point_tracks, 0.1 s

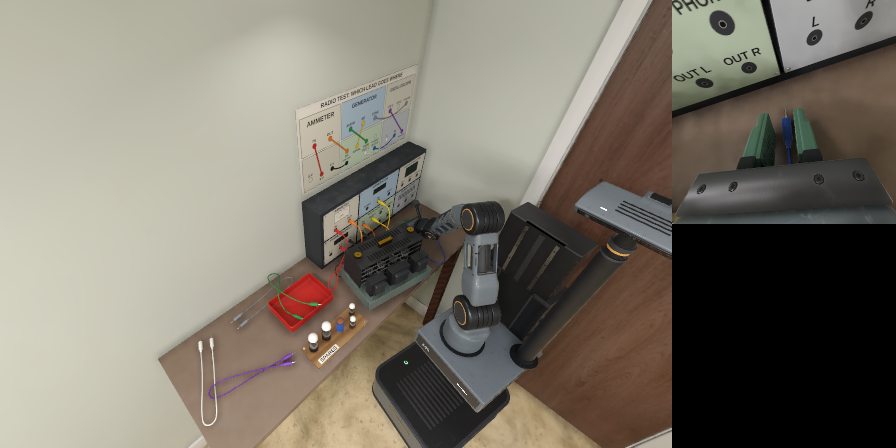R 307 2 1475, -47 -9 88, 83 -38 41, 25. Base. Camera 1039, 1 -73 -68
0: (421.7, 226.1, 1.370)
1: (399.2, 225.4, 1.466)
2: (406.5, 221.6, 1.484)
base: (0.000, 0.000, 0.000)

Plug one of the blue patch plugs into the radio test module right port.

0: (420.6, 227.0, 1.372)
1: (398.7, 226.0, 1.470)
2: (406.2, 222.5, 1.488)
